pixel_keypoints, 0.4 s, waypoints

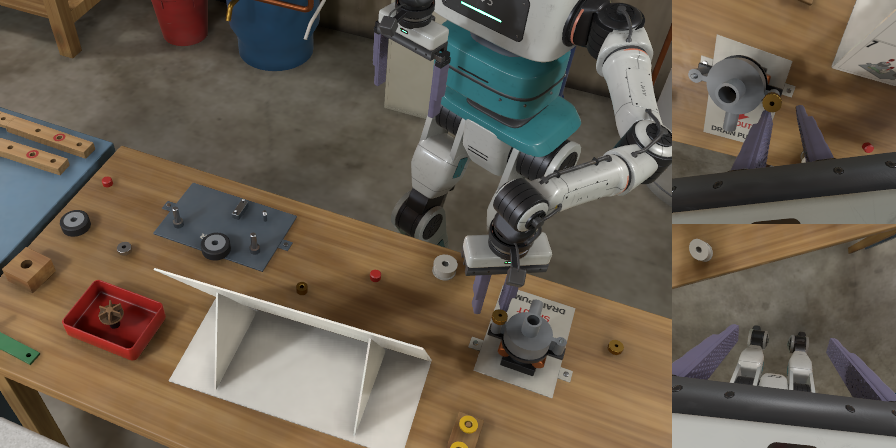R 137 -253 1452, -1 67 74, -71 -52 47, 128. L 265 137 1283, -1 64 77, -100 4 -5, 35. Base. Camera 2002, 1 -67 -74

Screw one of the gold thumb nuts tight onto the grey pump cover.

R574229498598333499541282499 L674568493651649481672619501 B501501501
